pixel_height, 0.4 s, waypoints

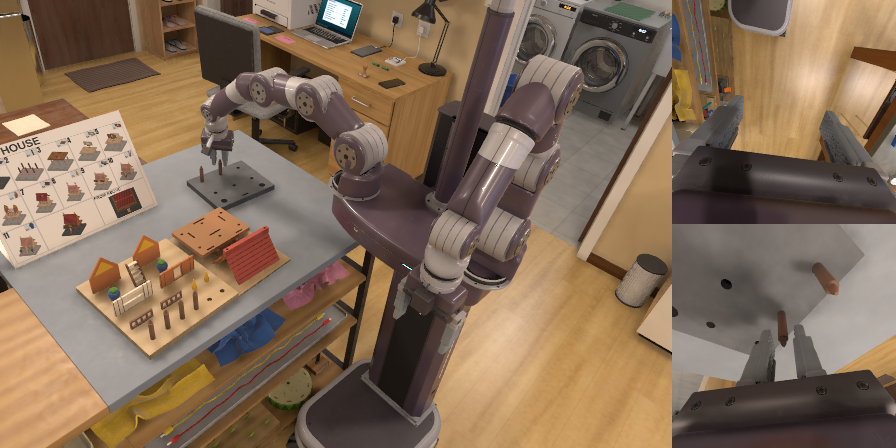R -282 938 1448, 0 97 26, -100 -1 1, 26. L 239 715 609, -1 100 0, 71 0 -70, 94. Base. Camera 1013, 7 63 78, 99 -11 0

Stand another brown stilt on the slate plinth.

R217158116500500500500 L421327298500500499500 B500500500
